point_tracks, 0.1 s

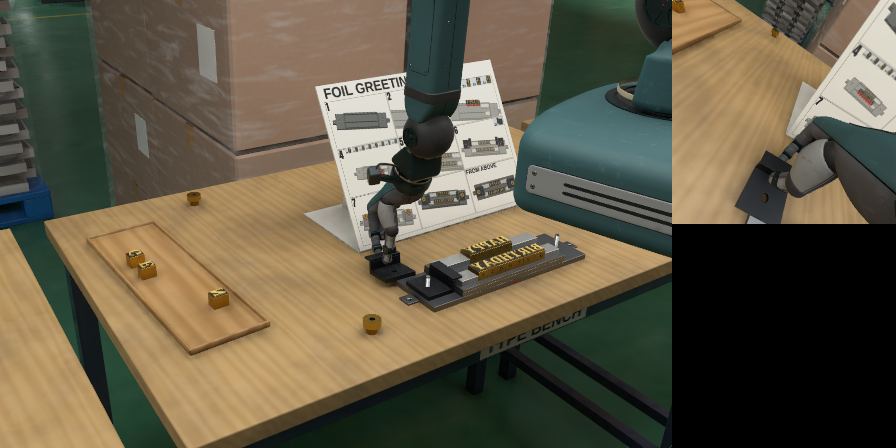R 79 52 1224, -2 99 16, -36 -15 92, 5, tips 14 33 124, 15 62 125, 6 44 67. Base. Camera 1450, 1 -90 -43
0: (384.6, 182.7, 1.205)
1: (385.2, 255.5, 1.212)
2: (379.1, 252.7, 1.235)
3: (0.014, 0.033, 0.124)
4: (0.015, 0.062, 0.125)
5: (0.006, 0.044, 0.067)
base: (0.000, 0.000, 0.000)

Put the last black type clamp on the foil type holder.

0: (380.7, 183.6, 1.196)
1: (374.9, 255.6, 1.214)
2: (370.0, 252.2, 1.232)
3: (0.017, 0.040, 0.123)
4: (0.016, 0.056, 0.123)
5: (0.006, 0.044, 0.065)
